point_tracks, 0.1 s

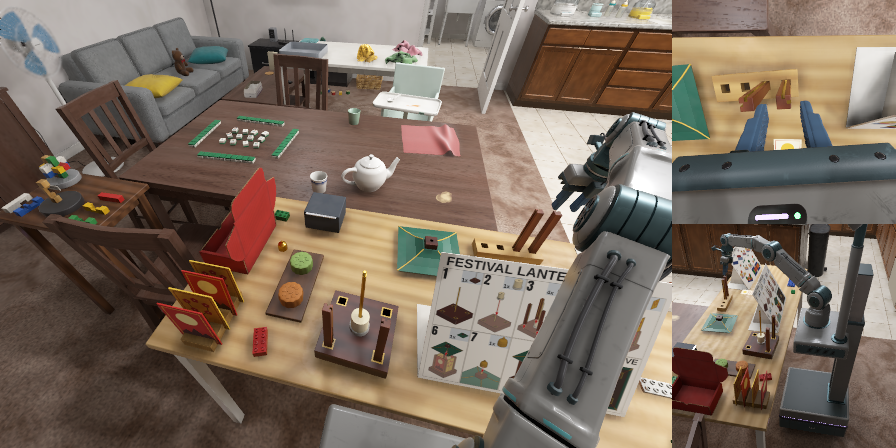R 599 -48 781, 1 58 81, 99 12 -10, 34. Base. Camera 725, 0 -72 -69
0: (597.1, 171.1, 0.684)
1: (553.7, 203.2, 0.784)
2: (575.9, 205.7, 0.778)
base: (0.000, 0.000, 0.000)

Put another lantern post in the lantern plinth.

0: (588.5, 179.0, 0.706)
1: (547.6, 209.3, 0.806)
2: (569.1, 211.6, 0.801)
